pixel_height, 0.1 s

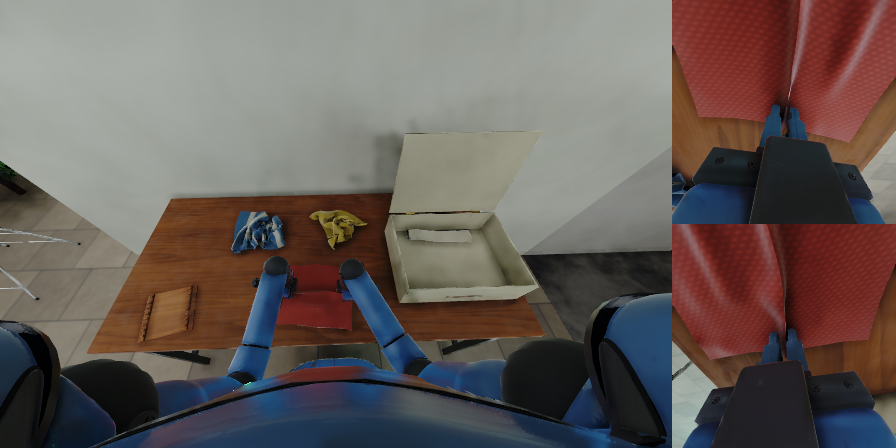R 48 858 295, 0 100 0, 5 0 100, 13. L -183 858 306, 0 100 1, -5 1 -100, 13. Base. Camera 873, 0 80 60, 100 0 0

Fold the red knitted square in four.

R348295012499500500499 L288292012499500500499 B500500500
